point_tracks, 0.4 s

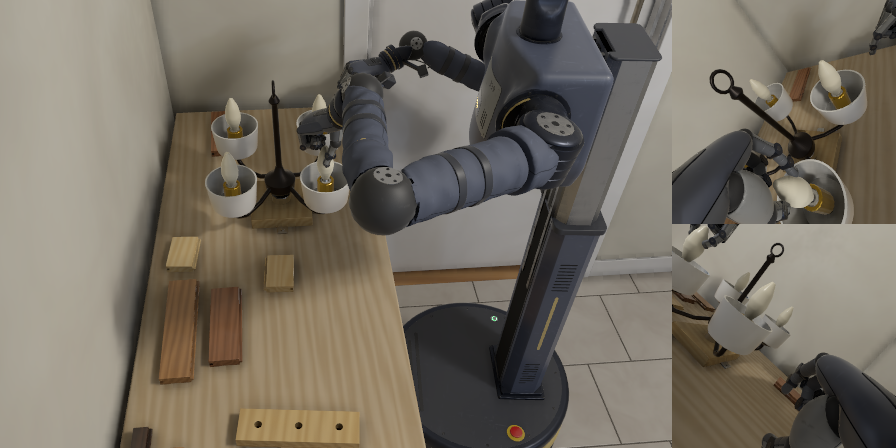R 29 -308 1668, -48 77 42, -77 -14 -63, 32, tips 15 14 124, 15 79 126, 6 44 74, -10 40 66, -21 39 60. L -24 -142 1343, 0 72 69, 77 44 -46, 6, tips 2 -31 124, 27 -60 126, 7 -45 70, -10 -42 61, -21 -41 56. Base. Camera 1894, 0 -72 -69
0: (370.1, 61.0, 1.617)
1: (353.9, 104.6, 1.684)
2: (338.5, 99.4, 1.652)
3: (0.015, 0.014, 0.124)
4: (0.015, 0.079, 0.126)
5: (0.006, 0.044, 0.074)
6: (-0.010, 0.040, 0.066)
7: (-0.021, 0.039, 0.060)
10: (322.6, 104.3, 1.260)
11: (328.4, 156.5, 1.337)
12: (318.6, 151.4, 1.349)
13: (0.002, -0.031, 0.124)
14: (0.027, -0.060, 0.126)
15: (0.007, -0.045, 0.070)
16: (-0.010, -0.042, 0.061)
17: (-0.021, -0.041, 0.056)
base: (0.000, 0.000, 0.000)

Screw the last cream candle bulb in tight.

0: (370.0, 61.0, 1.617)
1: (353.9, 104.6, 1.684)
2: (338.4, 99.5, 1.652)
4: (0.015, 0.079, 0.125)
5: (0.006, 0.044, 0.075)
7: (-0.021, 0.040, 0.060)
10: (322.3, 104.4, 1.260)
11: (328.3, 156.7, 1.336)
12: (318.2, 151.5, 1.349)
13: (-0.004, -0.030, 0.124)
14: (0.033, -0.060, 0.126)
15: (0.006, -0.045, 0.069)
